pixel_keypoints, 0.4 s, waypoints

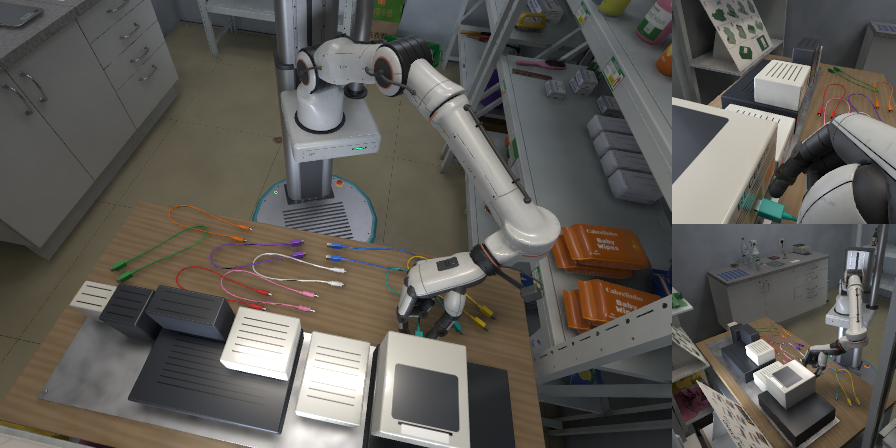R 177 228 702, -14 89 44, -98 -19 7, 14, tips 22 41 177, 32 92 178, 1 62 106, -16 57 94, -31 56 85. Base. Camera 810, 5 -57 -82

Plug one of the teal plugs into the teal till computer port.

R597591500589661500576657499t500506500i497501500m500501500r501500500l501500499 B500500500
